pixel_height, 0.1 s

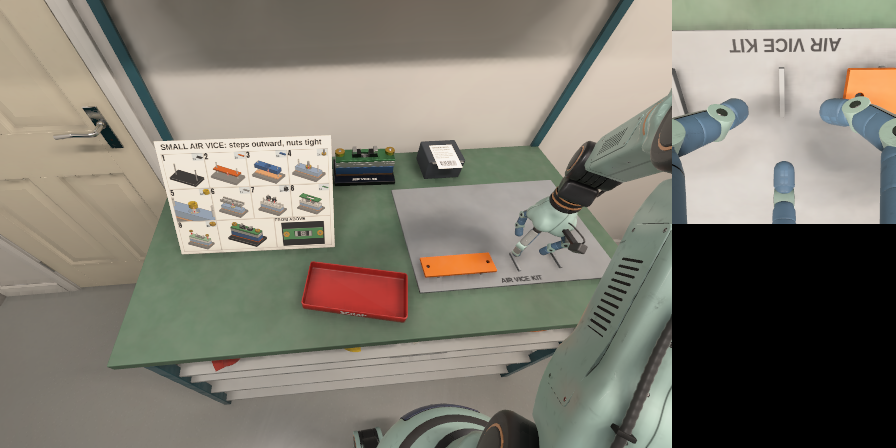R 476 615 415, -1 100 -1, -90 0 43, 60, tips 0 -38 147, 33 19 146, -33 19 146. Base. Head -5 52. Camera 700, 0 79 62, 100 0 0

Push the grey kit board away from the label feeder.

R526244081500500500501t500500499i500500500m500500500 B500500500
